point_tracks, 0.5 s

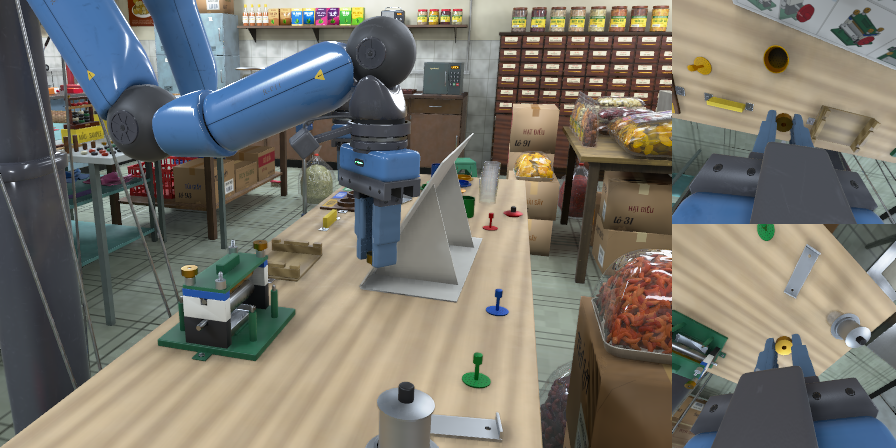R 47 32 693, 0 96 28, 50 24 -83, 23. L 22 -118 1420, 0 96 28, -21 27 -94, 23. Base. Camera 1273, 1 -96 -28
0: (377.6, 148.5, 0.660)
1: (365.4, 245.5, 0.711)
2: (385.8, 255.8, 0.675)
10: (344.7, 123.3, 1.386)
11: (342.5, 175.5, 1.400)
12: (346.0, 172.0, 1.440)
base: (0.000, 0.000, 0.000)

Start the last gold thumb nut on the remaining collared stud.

0: (378.1, 148.2, 0.662)
1: (371.2, 247.7, 0.703)
2: (380.8, 252.5, 0.686)
10: (345.2, 123.4, 1.388)
11: (343.8, 174.5, 1.412)
12: (345.5, 172.9, 1.431)
base: (0.016, -0.087, 0.102)
